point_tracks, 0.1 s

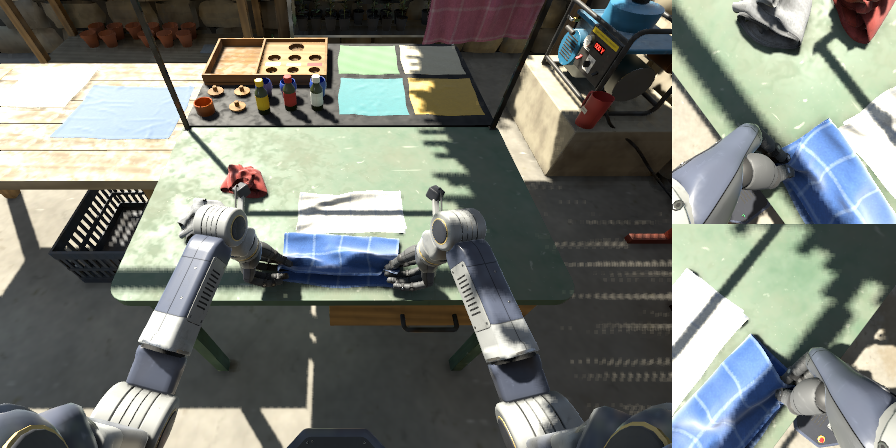R 123 100 753, -74 31 59, 67 35 66, 0, tips 16 46 123, 23 53 126, 3 46 125, -13 47 121, -28 49 109. L -115 92 762, 74 31 60, 67 -35 -66, 0, tips 16 -43 125, 22 -52 126, 7 -49 126, -13 -47 121, -28 -49 109. Base. Head 0 52. Camera 1495, 0 -61 -79
0: (438.1, 253.1, 0.683)
1: (386.5, 265.8, 0.747)
2: (391.5, 268.1, 0.760)
3: (0.016, 0.046, 0.123)
4: (0.023, 0.053, 0.126)
5: (0.003, 0.046, 0.125)
6: (-0.013, 0.047, 0.121)
7: (-0.028, 0.049, 0.109)
10: (236.7, 249.6, 0.691)
11: (287.2, 262.0, 0.756)
12: (282.2, 264.3, 0.769)
13: (0.016, -0.043, 0.125)
14: (0.022, -0.052, 0.126)
15: (0.007, -0.049, 0.126)
16: (-0.013, -0.047, 0.121)
17: (-0.028, -0.049, 0.109)
base: (0.000, 0.000, 0.000)
head: (0.000, 0.907)

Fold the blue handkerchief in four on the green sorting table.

0: (438.6, 254.5, 0.682)
1: (387.0, 267.1, 0.746)
2: (391.9, 269.4, 0.759)
3: (0.020, 0.077, 0.106)
4: (0.018, 0.029, 0.115)
5: (0.005, 0.038, 0.120)
10: (236.3, 250.8, 0.689)
11: (287.0, 263.0, 0.754)
12: (282.0, 265.4, 0.767)
13: (0.020, -0.080, 0.105)
14: (0.019, -0.028, 0.115)
15: (0.005, -0.037, 0.119)
17: (-0.028, -0.050, 0.109)
